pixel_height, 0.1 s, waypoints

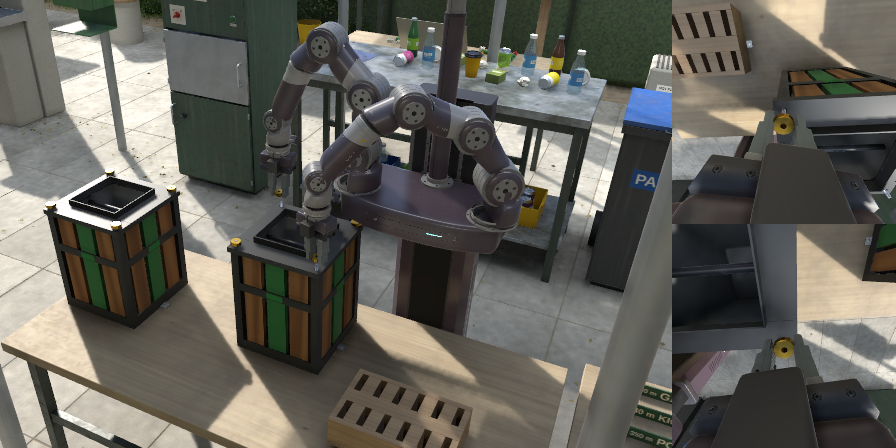R -147 908 1692, 0 100 -2, -95 0 32, 29. L -29 928 1385, 0 100 0, -77 0 64, 29. Base. Camera 1323, 1 51 86, 100 -2 0

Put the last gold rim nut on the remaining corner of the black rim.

R280190405501499500472 L316255395500501500490 B500500500
